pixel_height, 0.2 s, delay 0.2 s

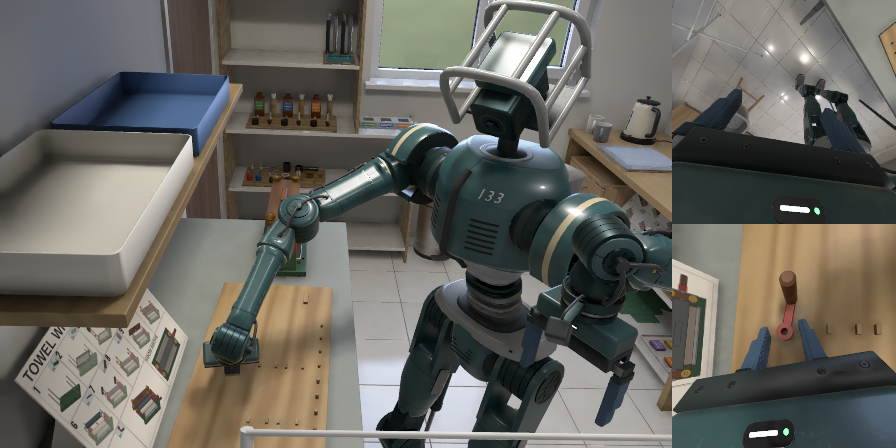R -193 855 961, -12 76 63, 98 0 19, 40. L 322 517 554, 0 100 0, -53 0 85, 110. Base. Camera 887, 2 47 88, 100 -4 0

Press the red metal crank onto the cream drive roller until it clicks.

R231361025500500500460 L563383370
